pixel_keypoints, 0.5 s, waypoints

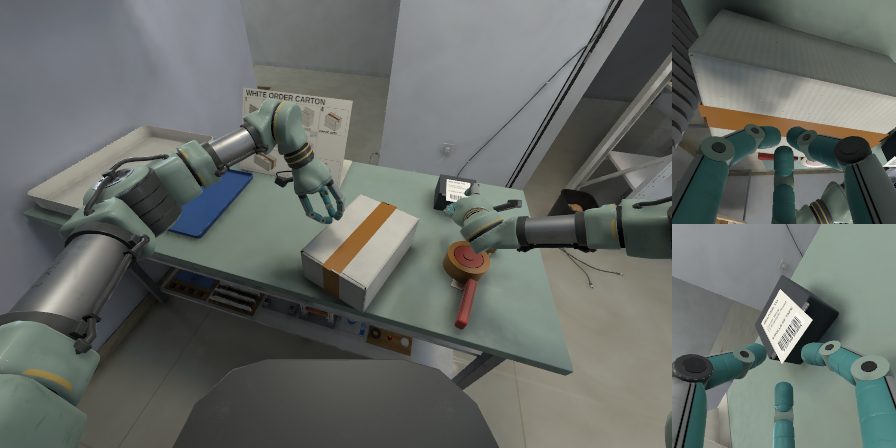R 366 -60 755, 26 -33 91, -12 92 37, 36, tips 0 -26 146, 22 13 147, -23 13 146. L -9 -21 642, 41 74 53, -9 -55 83, 7, tips 0 11 147, 11 -6 146, -10 -6 146. Base. Head 0 46. Camera 627, 0 -69 -72

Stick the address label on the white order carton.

R628488591624455578618485579t500500501i499500499m500500499 L472423500495480505496491496t500500500i500500500m500500500 B500500500 E501500
